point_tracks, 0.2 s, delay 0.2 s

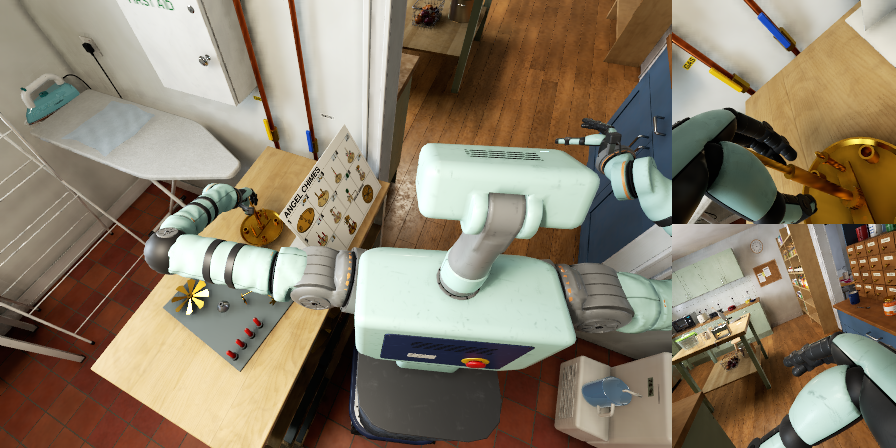R 570 -221 786, -49 -43 76, 82 -52 24, 81, tips 13 -10 103, 18 89 104, 3 90 105. L -286 -54 1108, 6 56 83, -16 82 -55, 33, tips 13 -17 104, 20 -62 106, 5 -63 105. Base. Camera 1871, -6 -55 -83
0: (631.7, 142.7, 0.695)
1: (558.9, 140.3, 0.774)
2: (586.0, 121.4, 0.798)
3: (0.013, -0.010, 0.103)
4: (0.018, 0.089, 0.104)
5: (0.003, 0.090, 0.105)
10: (240.0, 183.6, 1.009)
11: (248.1, 213.3, 1.094)
12: (252.8, 200.8, 1.123)
13: (0.013, -0.017, 0.104)
14: (0.020, -0.062, 0.106)
15: (0.005, -0.063, 0.105)
base: (0.000, 0.000, 0.000)

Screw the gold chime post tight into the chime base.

0: (631.4, 142.5, 0.696)
1: (558.7, 140.1, 0.775)
2: (585.7, 121.2, 0.799)
10: (240.2, 183.7, 1.009)
11: (253.2, 212.4, 1.095)
12: (248.9, 201.4, 1.122)
15: (0.005, -0.062, 0.105)
